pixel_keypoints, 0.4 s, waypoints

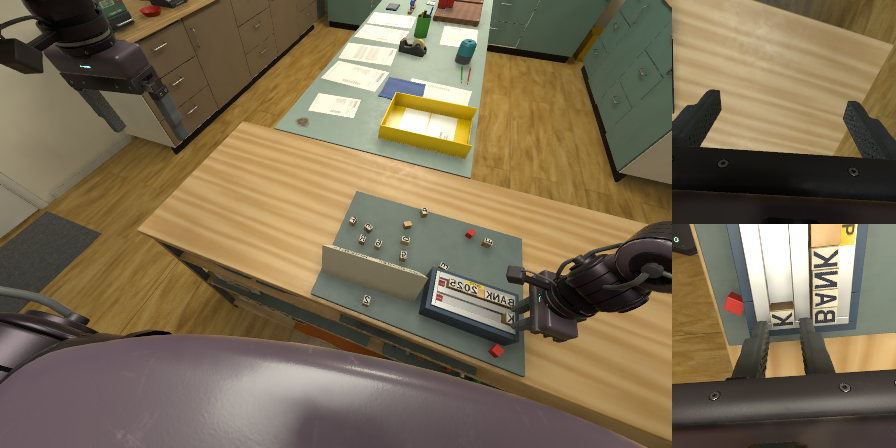R 389 199 537, 0 55 83, 37 -78 51, 27. L -320 -164 429, 0 56 83, -98 -16 11, 110. Base. Camera 662, 0 -56 -83

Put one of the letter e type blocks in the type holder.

R706579511662623513674598505 L255234498278348499347361499 B500500500
